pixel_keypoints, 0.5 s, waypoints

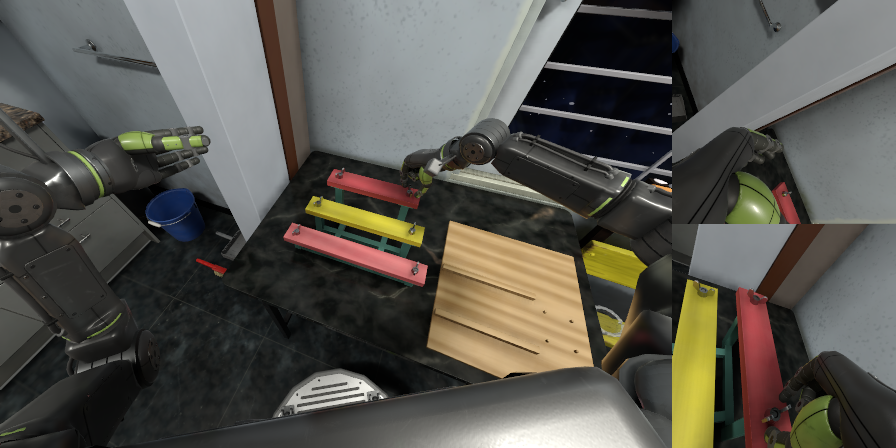R 199 -94 660, 0 61 79, -56 -66 50, 17, tips 15 24 124, 15 69 126, 6 44 74, -10 40 66, -22 39 60. L -217 -137 396, 87 -32 38, 49 37 -79, 96, tips 15 12 123, 21 -106 124, 4 -106 125, -13 -107 122, -28 -104 102. Base. Head -8 52. Camera 661, 0 -61 -79

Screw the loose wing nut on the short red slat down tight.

R586393512577454513569444507t500506500i500493499m500500500r500500500l500500500 L271393500365375500361365500
